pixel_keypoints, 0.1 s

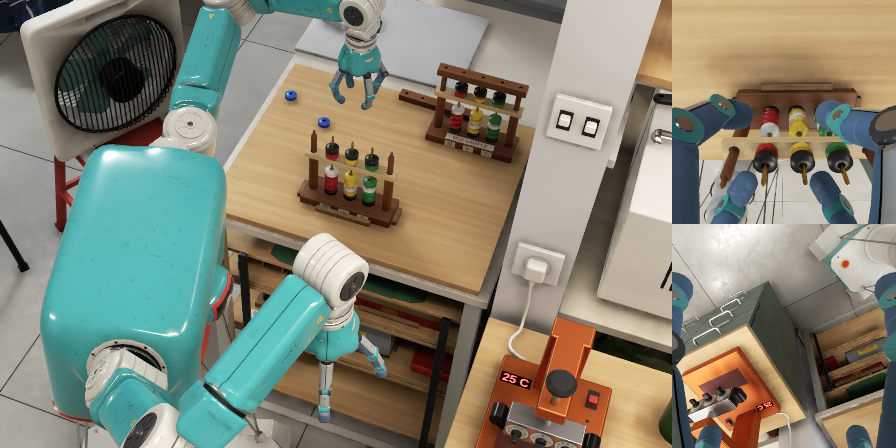R -12 194 1351, -2 65 76, 6 -76 65, 126, tips 0 -73 123, 72 0 123, 0 72 123, -72 0 123. L 43 -260 1997, -3 65 76, 92 -29 28, 54, tips 0 34 123, 33 0 123, 0 -34 123, -33 0 123. Base. Camera 2349, 3 -65 -76

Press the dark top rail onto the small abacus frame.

R492635500 L526208520541271519506285519t500500500i500500500m500500500r500500500 B500500500
